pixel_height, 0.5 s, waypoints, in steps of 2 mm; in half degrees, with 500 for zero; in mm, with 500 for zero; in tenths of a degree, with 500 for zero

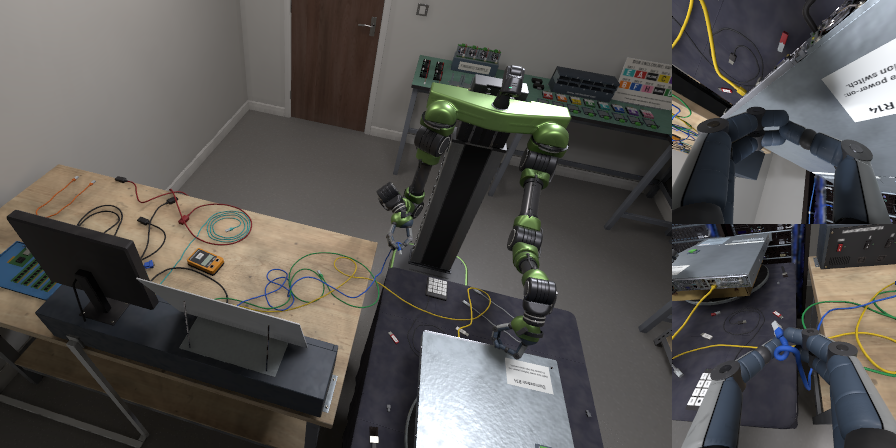R 343 1125 1022, -14 43 -89, -99 0 15, 4, tips 0 -9 145, 12 8 145, -12 16 147. L 618 1123 607, -47 88 -7, 46 18 -87, 0, tips 0 4 128, 12 -4 130, -12 -4 130. Base. Camera 2107, 6 70 71, 100 -8 0

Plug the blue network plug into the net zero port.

R398246491500500500496t500512495i500484493m500500500 L496346492500500500501t500499499i500501499m500501499 B500500500
